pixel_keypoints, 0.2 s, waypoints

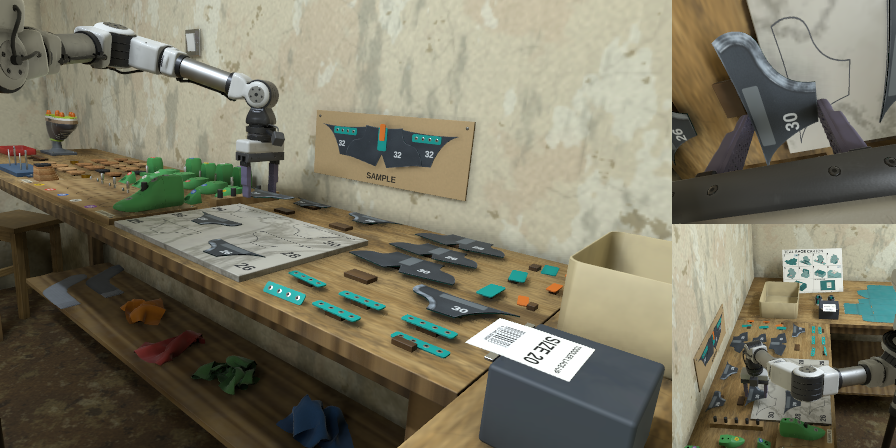R -184 -81 1175, -6 97 25, -66 15 -73, 68. Base. Camera 280, 6 -97 -24

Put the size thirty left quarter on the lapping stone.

R408388475421462472395467477 B500500500
